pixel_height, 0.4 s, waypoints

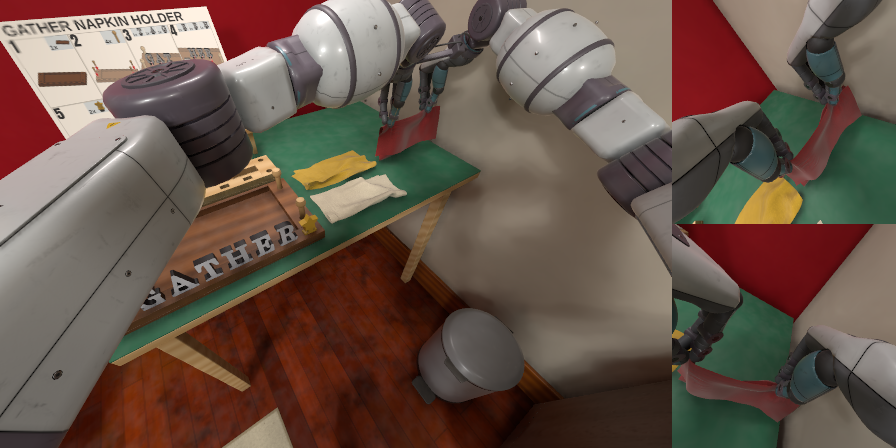R 283 315 782, 0 100 -1, -40 1 91, 0, tips 21 47 154, 30 63 155, 6 60 153. L 158 316 695, 1 100 0, 12 0 -99, 0, tips 20 -46 154, 30 -61 155, 6 -57 153. Base. Camera 457, 0 75 67, 100 0 0

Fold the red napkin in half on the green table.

R422100149500500500500t502516495i499490497m500498499 L385112148500499500500t502486496i499508497m500501500 B500500500
